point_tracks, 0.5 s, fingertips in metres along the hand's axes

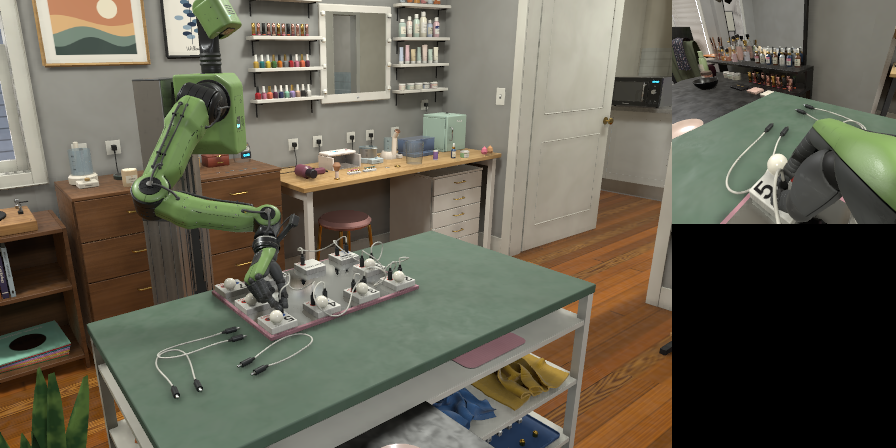R -125 182 1201, 48 87 -9, -56 22 -80, 0, tips 16 37 123, 16 56 125, 6 45 63, -10 43 56. Base. Camera 1415, -2 -96 -29
0: (254.8, 257.0, 1.213)
1: (282.3, 302.4, 1.209)
2: (276.6, 305.5, 1.193)
3 thumb: (0.016, 0.037, 0.123)
4 index: (0.016, 0.056, 0.125)
5 middle: (0.006, 0.045, 0.063)
6 ring: (-0.010, 0.043, 0.056)
base: (0.000, 0.000, 0.000)

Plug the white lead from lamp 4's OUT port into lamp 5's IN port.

0: (254.8, 260.6, 1.210)
1: (282.5, 306.0, 1.209)
2: (277.0, 309.2, 1.193)
3 thumb: (0.019, 0.064, 0.112)
4 index: (0.021, 0.029, 0.111)
6 ring: (-0.010, 0.042, 0.056)
